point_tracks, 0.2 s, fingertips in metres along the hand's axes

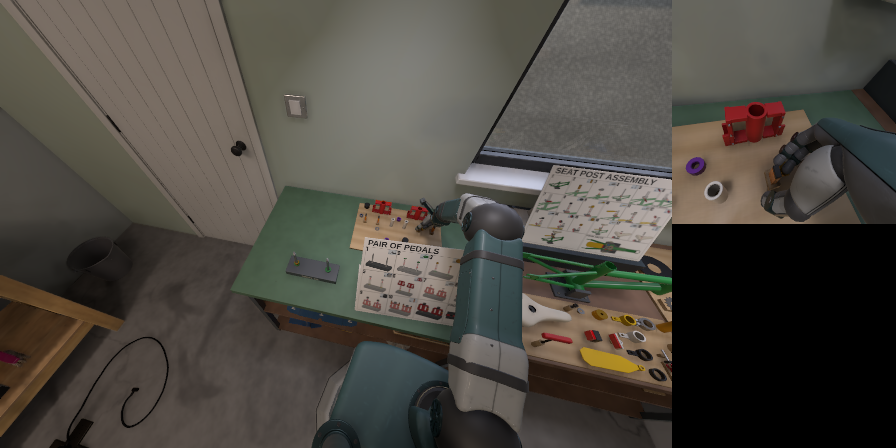R 387 13 1019, -43 45 78, 80 -23 56, 32, tips 15 23 124, 24 71 126, 7 71 126. Base. Head 25 52. Camera 858, 0 -62 -79
0: (441.1, 213.1, 0.925)
1: (416.6, 227.2, 1.005)
2: (423.3, 224.5, 1.034)
3 thumb: (0.015, 0.023, 0.124)
4 index: (0.024, 0.071, 0.126)
5 middle: (0.007, 0.071, 0.126)
base: (0.000, 0.000, 0.000)
head: (0.436, 0.908)

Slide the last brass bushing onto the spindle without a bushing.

0: (441.3, 212.6, 0.923)
1: (416.9, 226.9, 1.003)
2: (423.5, 224.2, 1.032)
5 middle: (0.007, 0.068, 0.125)
